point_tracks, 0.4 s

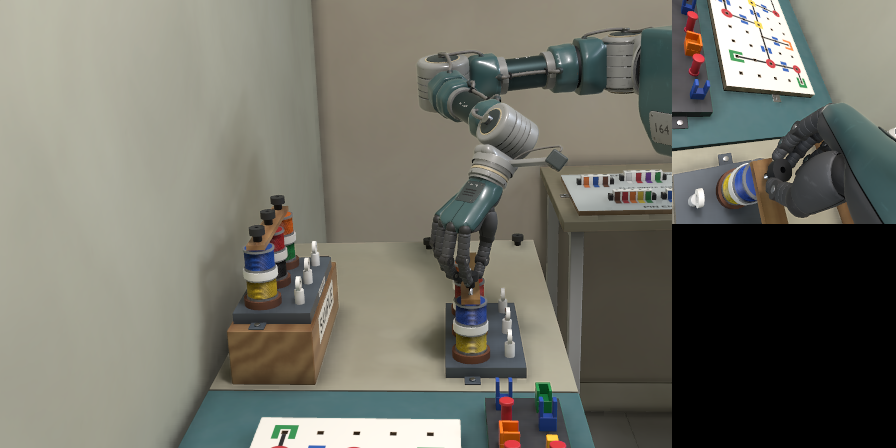R 202 74 1293, 4 96 28, -73 22 -65, 17, tips 15 31 124, 21 62 125, 4 63 125, -12 56 122, -28 58 109. Base. Camera 620, -6 -95 -30
0: (470.9, 194.6, 1.258)
1: (477.9, 269.1, 1.305)
2: (462.5, 275.5, 1.281)
3: (0.015, 0.031, 0.124)
4: (0.021, 0.062, 0.125)
5: (0.004, 0.063, 0.125)
6: (-0.012, 0.056, 0.122)
7: (-0.028, 0.058, 0.109)
base: (0.000, 0.000, 0.000)

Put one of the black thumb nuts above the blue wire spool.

0: (471.2, 201.3, 1.262)
1: (474.9, 276.9, 1.303)
2: (465.9, 280.6, 1.289)
3: (0.016, 0.043, 0.121)
4: (0.020, 0.055, 0.123)
5: (0.004, 0.058, 0.123)
